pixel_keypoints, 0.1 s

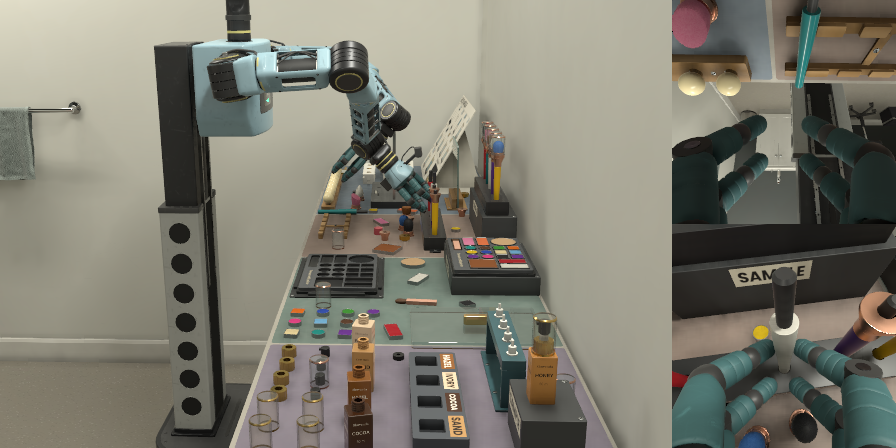R 238 -56 2104, 71 71 6, -20 28 -94, 13, tips 19 -14 131, 19 15 132, -19 12 131, -19 -14 131. L 14 -148 2283, -68 69 24, -6 27 -96, 27, tips 19 22 130, 19 -22 131, -19 -22 131, -19 22 131. Base. Camera 1424, -2 -96 -27

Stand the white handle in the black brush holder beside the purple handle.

R557421501590467499589471503t500501500i500498499m500499500r500500500 L533376500504424498504419502t500501500i500499500m500500500r500500500 B500500500
